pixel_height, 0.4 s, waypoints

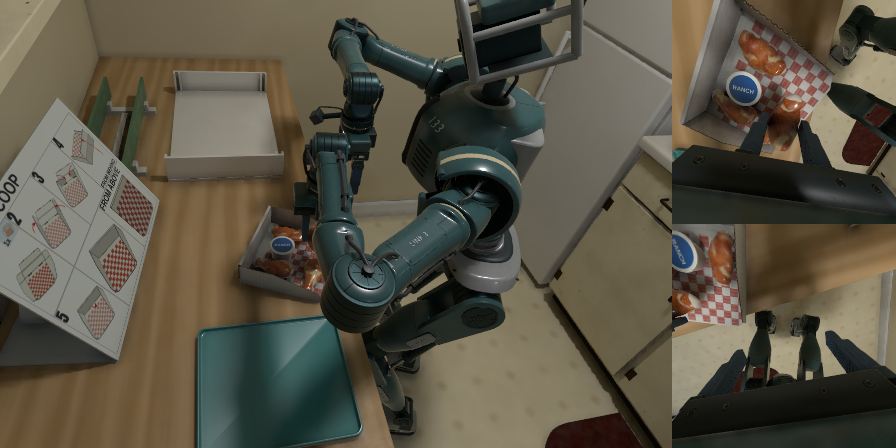R 101 606 822, 1 100 1, -15 -1 99, 110. L 38 651 657, -1 100 -2, 99 1 13, 41. Base. Camera 737, 8 68 73, 99 -12 0

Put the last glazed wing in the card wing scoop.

R348171131500500500500 L325221086501499499497 B500500500
